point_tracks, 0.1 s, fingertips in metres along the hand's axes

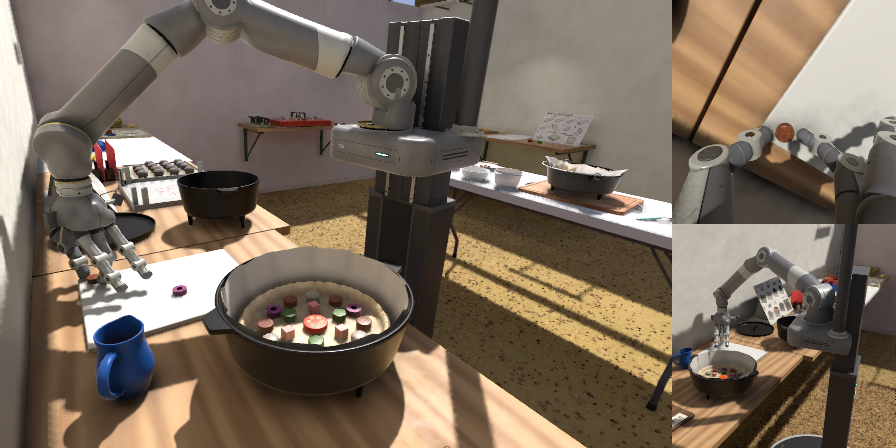R -522 102 806, -4 94 35, 93 17 -34, 33, tips 0 -29 176, 30 122 159, 0 27 178, -30 123 159. Base. Camera 439, 5 -93 -35
0: (80.4, 217.9, 0.765)
1: (82.7, 268.1, 0.815)
2: (100.1, 273.2, 0.797)
3 thumb: (0.000, -0.029, 0.176)
4 index: (0.030, 0.122, 0.159)
5 middle: (0.000, 0.027, 0.178)
6 ring: (-0.030, 0.123, 0.159)
base: (0.000, 0.000, 0.000)

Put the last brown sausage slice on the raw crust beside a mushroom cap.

0: (81.1, 218.6, 0.766)
1: (83.3, 268.7, 0.816)
2: (100.8, 273.9, 0.798)
4 index: (0.030, 0.126, 0.156)
5 middle: (0.000, 0.028, 0.178)
6 ring: (-0.030, 0.125, 0.156)
